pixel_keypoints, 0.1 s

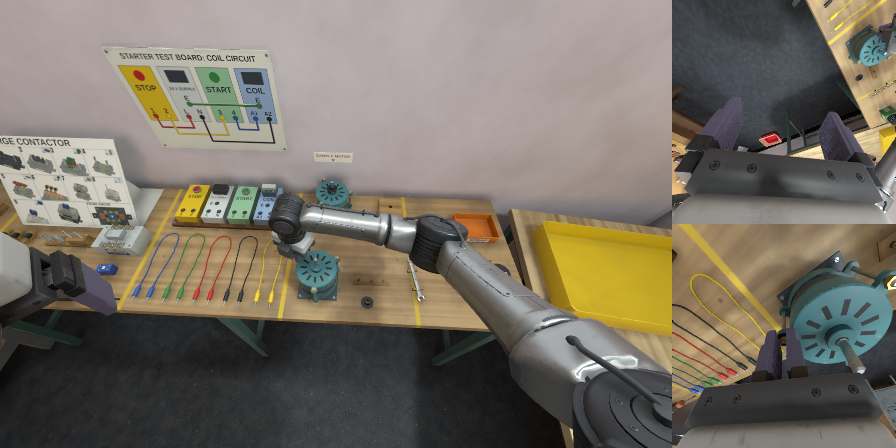R -107 81 731, 0 59 81, 89 37 -27, 10. L -288 100 260, 0 59 81, 80 -49 35, 94. Base. Camera 762, 0 -59 -81

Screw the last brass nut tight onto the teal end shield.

R454505500458538501462547499 L093572501 B500500500
